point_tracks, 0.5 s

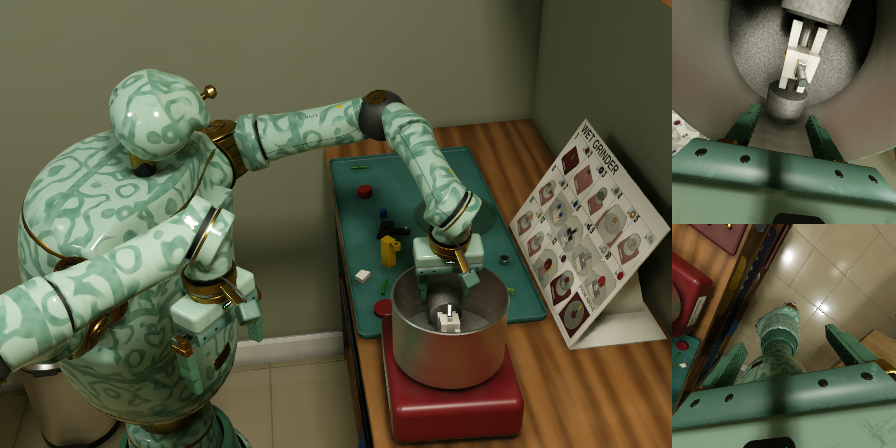R -150 182 1097, 7 82 56, -60 49 -64, 110. L 190 114 1407, 4 66 75, -100 7 -1, 65. Base. Camera 1091, -6 -82 -57
0: (211.3, 288.3, 1.029)
1: (256.5, 329.5, 1.138)
2: (191.0, 385.8, 1.056)
10: (447.7, 244.3, 1.317)
11: (419.2, 290.1, 1.406)
12: (467.5, 286.7, 1.407)
base: (0.000, 0.000, 0.000)

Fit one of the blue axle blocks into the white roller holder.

0: (211.1, 288.3, 1.029)
1: (256.3, 329.4, 1.138)
2: (190.8, 385.8, 1.056)
10: (432.9, 178.7, 1.333)
11: (409.1, 232.6, 1.412)
12: (443.2, 224.9, 1.426)
